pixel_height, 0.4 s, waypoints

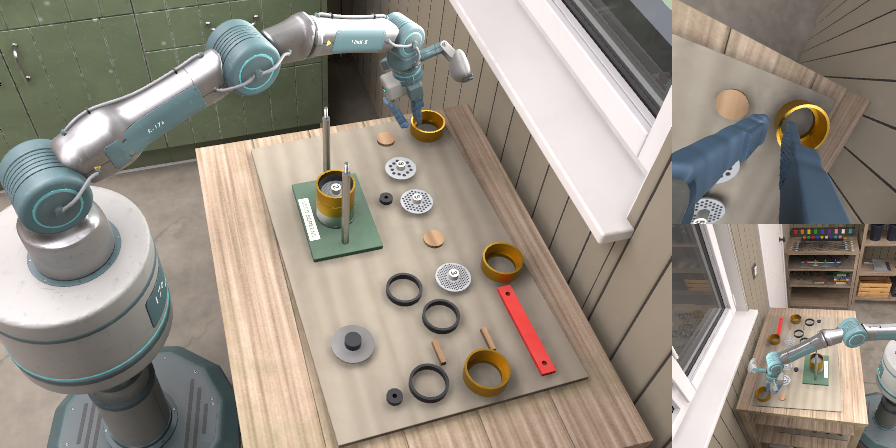R 187 1111 1262, 21 98 8, 92 -22 33, 20. Base. Camera 1182, 0 77 64, 100 0 0

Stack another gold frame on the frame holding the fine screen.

R416125043500500500500 B500500500
